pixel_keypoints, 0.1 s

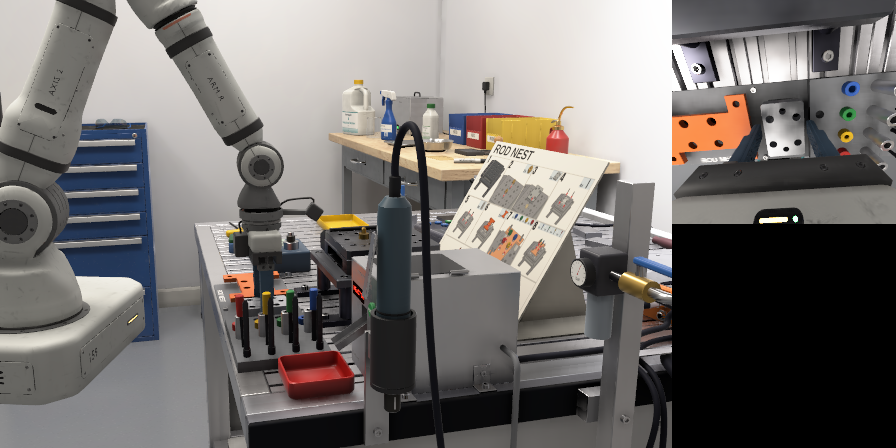R -120 124 1140, 1 98 21, 25 20 -95, 64. Camera 1190, -1 -98 -21

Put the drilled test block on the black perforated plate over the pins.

R425505500425604484429617517
